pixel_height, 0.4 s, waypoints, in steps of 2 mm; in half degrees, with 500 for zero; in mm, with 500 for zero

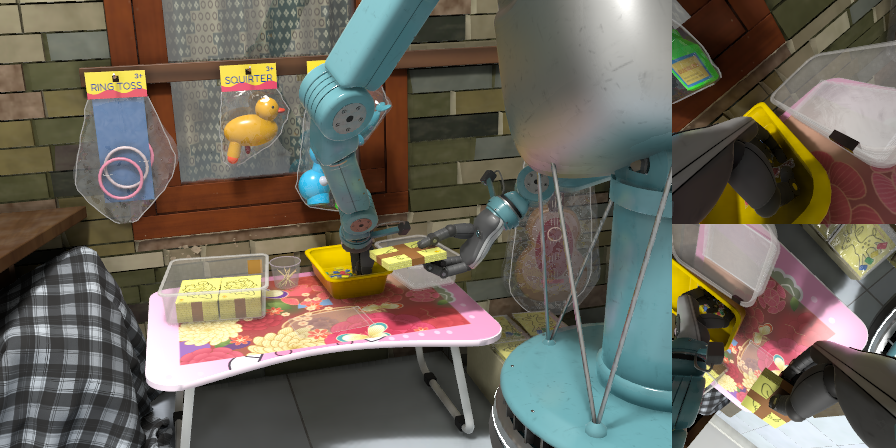R 141 412 1157, -98 1 -19, 1 100 0, 7, tips 15 35 124, 20 57 125, 4 57 125. L 42 549 1346, 10 99 1, 18 0 -98, 2, tips 18 -34 106, 18 -58 107, 6 -43 68. Camera 807, -1 29 96, 100 4 0

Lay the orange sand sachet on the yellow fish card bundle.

R424250198500500500493t502518494i500488495m500494497 L365281133500500500498t500499499i500503499m500499497
